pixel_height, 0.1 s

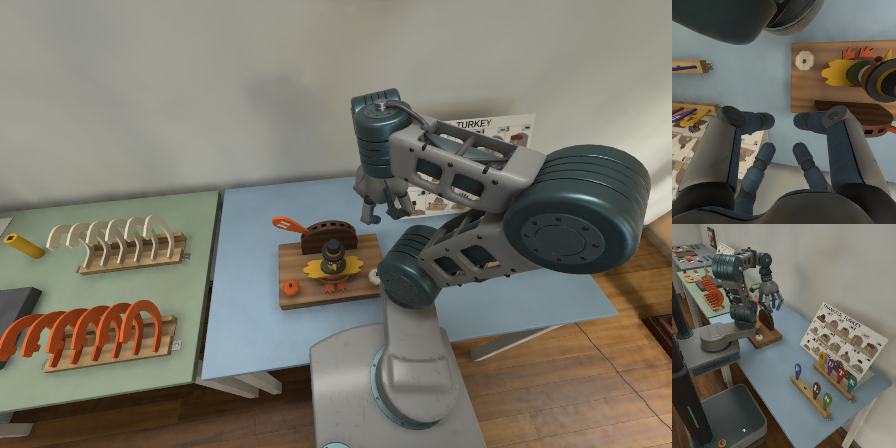R 111 498 405, 19 98 11, -79 9 61, 42, tips 0 -30 157, 31 0 157, 0 31 157, -30 0 157. Base. Head -7 54. Camera 742, 0 81 59, 100 0 0

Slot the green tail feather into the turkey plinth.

R406209236501500501500t500500500i500500500m500500500r500500500 B500500500
